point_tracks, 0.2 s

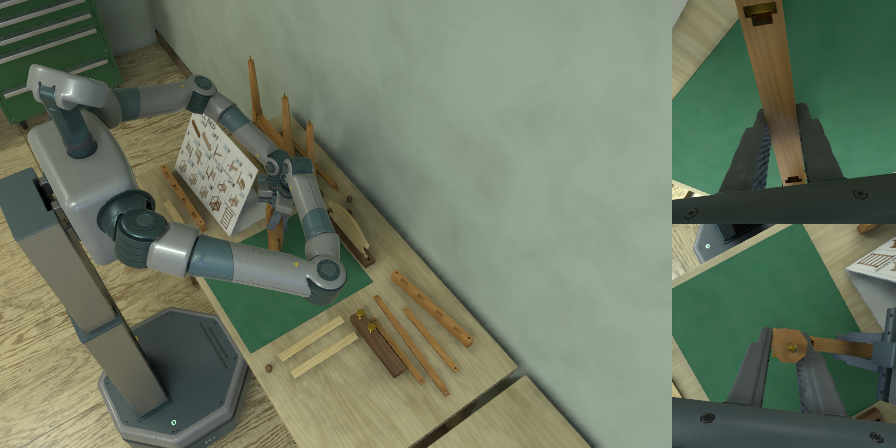R -196 -6 1741, -36 54 76, 5 -80 60, 24. L -196 13 1982, -3 82 58, 100 4 -2, 26. Base. Camera 2448, 2 -60 -80
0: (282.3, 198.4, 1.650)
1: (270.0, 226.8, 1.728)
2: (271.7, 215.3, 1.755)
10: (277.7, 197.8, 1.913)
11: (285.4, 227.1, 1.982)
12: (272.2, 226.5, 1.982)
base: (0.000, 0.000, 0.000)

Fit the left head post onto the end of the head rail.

0: (282.2, 198.3, 1.651)
1: (270.4, 223.4, 1.736)
2: (271.2, 218.2, 1.748)
10: (277.6, 197.7, 1.912)
11: (281.7, 226.9, 1.981)
12: (275.7, 226.6, 1.981)
